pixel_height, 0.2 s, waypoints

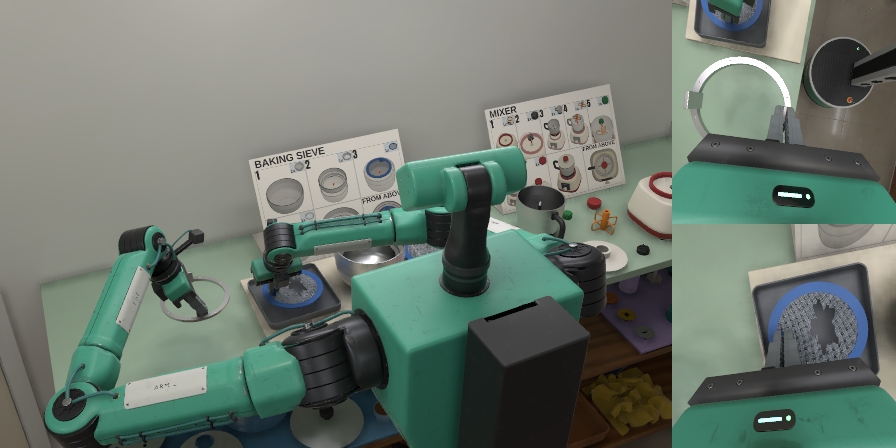R -177 1246 1526, -16 91 38, 92 0 38, 3. L -308 1113 1301, 41 90 16, 38 -1 -92, 4. Base. Camera 1314, -1 57 82, 100 2 0

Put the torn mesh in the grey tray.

R273290054500500500497 L199306202500500500496 B500500500
